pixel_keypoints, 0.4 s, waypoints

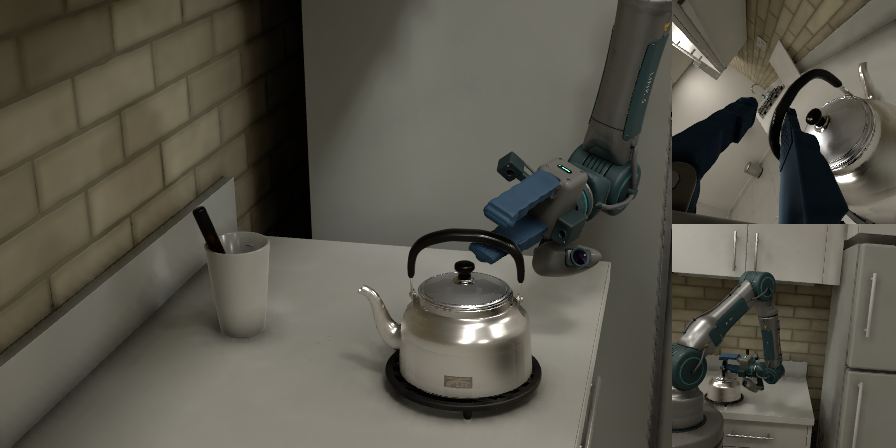R 167 25 1233, -66 33 -67, -21 79 58, 34. Camera 625, -3 -94 -34

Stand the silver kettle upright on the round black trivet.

R721462519675478518658545522
